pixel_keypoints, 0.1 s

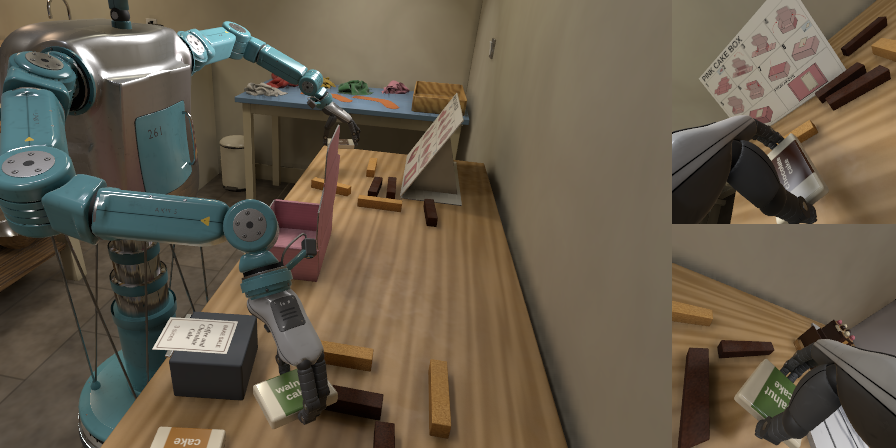R -50 219 600, -5 89 45, 51 40 -76, 63, tips 15 5 124, 21 83 126, 4 83 125. L 14 -287 1590, -5 89 46, -100 -1 -9, 90, tips 15 3 124, 22 -102 125, 5 -102 126. Base. Camera 576, 5 -89 -46

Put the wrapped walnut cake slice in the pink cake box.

R447586586431672559463709602t500508500i500495500m500498500 L504323482487375486515377479t500491501i500506501m500503500 B500500500
